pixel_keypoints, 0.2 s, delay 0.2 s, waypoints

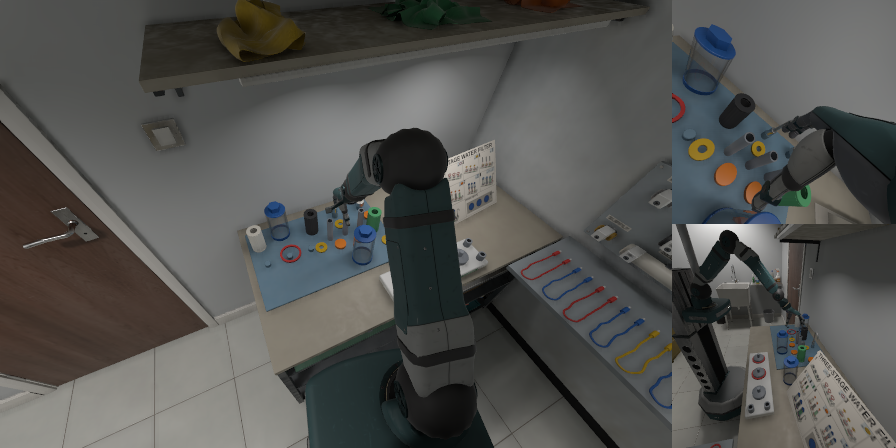R 23 -45 950, 9 63 77, -31 -72 62, 96, tips 15 -10 124, 24 103 125, 6 104 125. Base. Head -10 49. Camera 893, 0 -66 -75

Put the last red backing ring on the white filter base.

R475464515488513520473481512t500500500i500500500m500499500 B500500501 E504499
